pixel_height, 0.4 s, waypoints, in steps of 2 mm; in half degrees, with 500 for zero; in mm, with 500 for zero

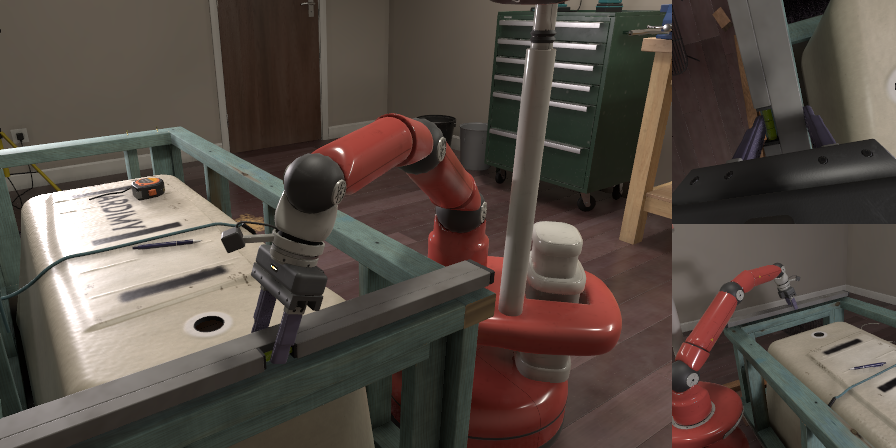R -96 424 625, -29 94 -19, -54 0 84, 52. Camera 1036, -1 38 93, 100 1 0

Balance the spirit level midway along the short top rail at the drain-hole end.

R268340307499501500490
